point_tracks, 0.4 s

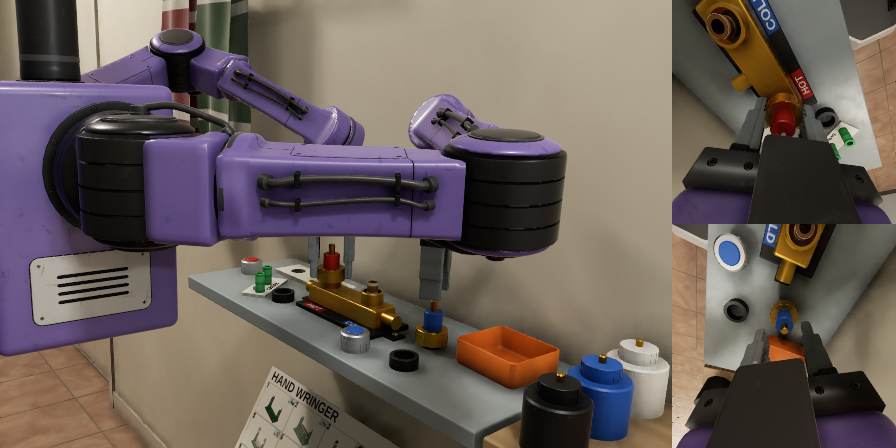R 134 84 873, -3 98 21, 35 -18 92, 42. L -8 72 1022, -2 98 20, -100 -3 4, 43. Base. Camera 347, 3 -98 -21
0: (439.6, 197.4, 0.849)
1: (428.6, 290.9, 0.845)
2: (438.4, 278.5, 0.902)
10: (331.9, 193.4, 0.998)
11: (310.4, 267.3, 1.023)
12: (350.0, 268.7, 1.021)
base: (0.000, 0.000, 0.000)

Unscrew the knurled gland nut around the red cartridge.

0: (439.9, 197.6, 0.849)
1: (428.9, 291.0, 0.845)
2: (438.6, 278.6, 0.902)
10: (332.6, 193.6, 0.997)
11: (320.5, 271.6, 1.001)
12: (339.8, 264.8, 1.043)
